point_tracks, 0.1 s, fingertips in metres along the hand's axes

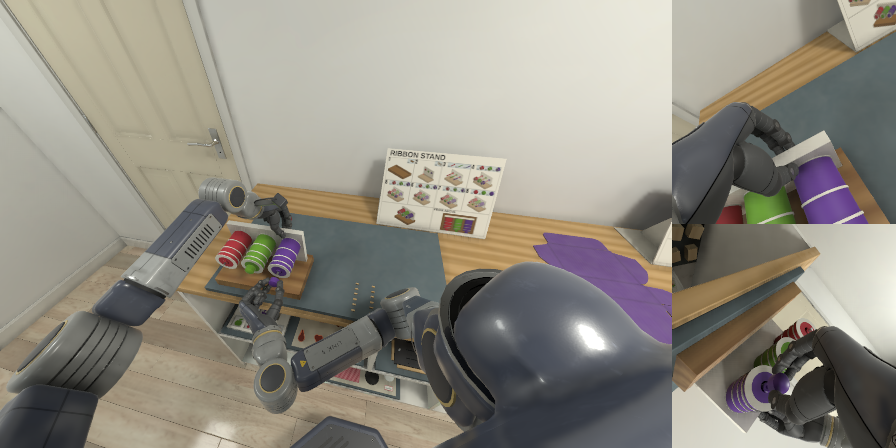R -165 159 586, 21 -69 70, -94 5 33, 18, tips 15 29 124, 24 61 125, 6 62 125, -10 42 56, -22 41 51. L -153 21 663, 17 75 64, -21 66 -72, 10, tips 15 -33 124, 23 -58 126, 7 -58 126, -10 -43 56, -22 -41 51. Base. Head -33 42. Camera 634, 0 -74 -67
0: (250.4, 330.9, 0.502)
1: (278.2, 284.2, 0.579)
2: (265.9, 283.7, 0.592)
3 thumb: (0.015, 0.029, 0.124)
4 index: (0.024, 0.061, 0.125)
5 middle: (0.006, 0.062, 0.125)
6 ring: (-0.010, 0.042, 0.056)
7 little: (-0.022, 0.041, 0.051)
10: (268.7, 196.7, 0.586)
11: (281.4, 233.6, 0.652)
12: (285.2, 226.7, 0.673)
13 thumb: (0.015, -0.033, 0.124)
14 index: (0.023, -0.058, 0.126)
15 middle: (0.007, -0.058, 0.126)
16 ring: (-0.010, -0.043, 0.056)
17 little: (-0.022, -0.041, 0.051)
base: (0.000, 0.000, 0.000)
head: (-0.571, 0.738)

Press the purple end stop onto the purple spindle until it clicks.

0: (250.5, 330.9, 0.501)
1: (275.8, 284.1, 0.581)
2: (268.2, 283.8, 0.589)
3 thumb: (0.017, 0.048, 0.118)
4 index: (0.022, 0.051, 0.122)
5 middle: (0.006, 0.053, 0.121)
6 ring: (-0.011, 0.043, 0.056)
10: (268.4, 196.8, 0.586)
11: (281.7, 232.7, 0.655)
12: (284.3, 228.1, 0.669)
13 thumb: (0.018, -0.063, 0.110)
14 index: (0.020, -0.041, 0.119)
15 middle: (0.005, -0.041, 0.118)
16 ring: (-0.010, -0.043, 0.055)
17 little: (-0.021, -0.041, 0.051)
